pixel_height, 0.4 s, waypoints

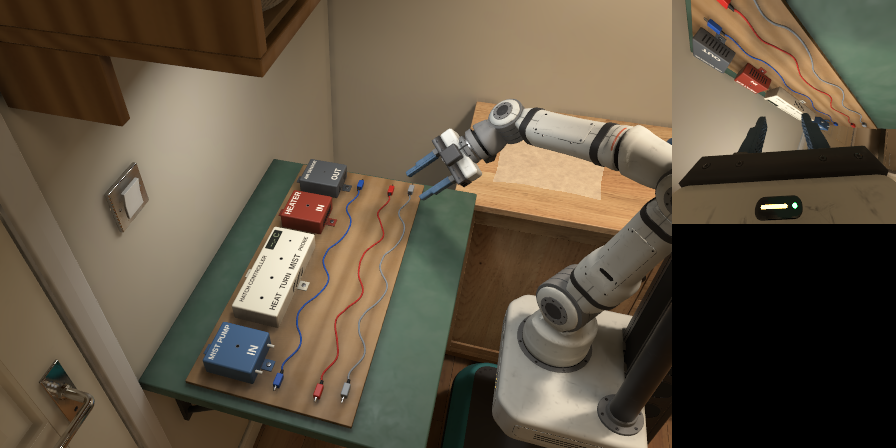R 154 808 940, -78 61 -11, 42 39 -82, 50. Camera 990, -2 70 71, 100 3 0

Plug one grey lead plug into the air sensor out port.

R417182179515495501501
